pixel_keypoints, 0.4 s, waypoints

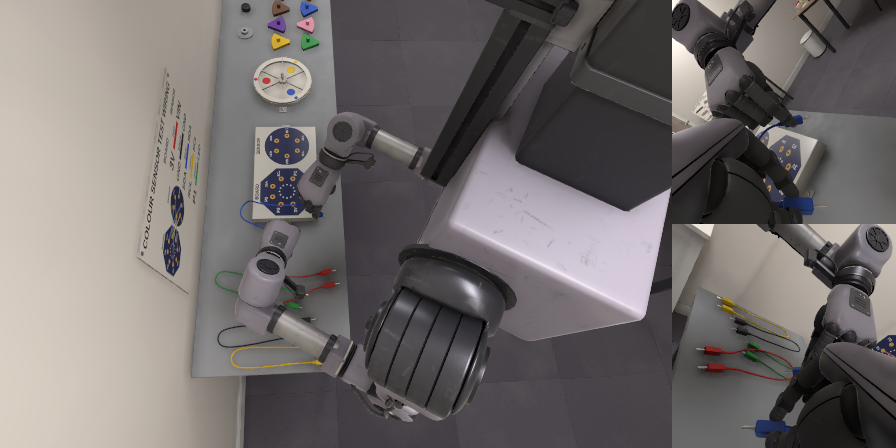R -48 -36 987, -17 45 87, -48 74 -48, 0, tips 15 37 124, 21 58 126, 5 45 64, -12 43 57, -28 40 51. L -126 51 947, -22 16 96, -39 89 -24, 0, tips 15 -36 124, 21 -58 126, 5 -45 64, -12 -43 57, -28 -40 52. Base. Camera 1812, 6 -38 -92

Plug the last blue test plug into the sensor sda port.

R506438516486466507483474506t502507498i499492498m500500500r500500500l500499501 L462534512443531504446520502t502490497i499511496m500500499r500500499l500500499 B500500500
